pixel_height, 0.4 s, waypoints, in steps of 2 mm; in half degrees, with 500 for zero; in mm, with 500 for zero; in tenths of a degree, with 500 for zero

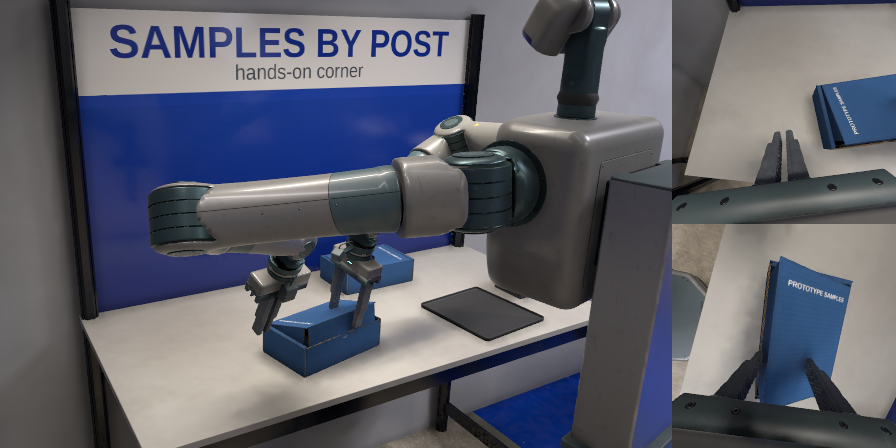R 42 686 1446, -15 98 16, -65 -22 72, 76. L -144 638 1265, -29 90 31, 74 0 68, 9. Base. Camera 1589, 1 30 95, 100 -3 0

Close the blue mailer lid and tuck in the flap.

R347320441482501483499 L249313489470500473500 B500500500
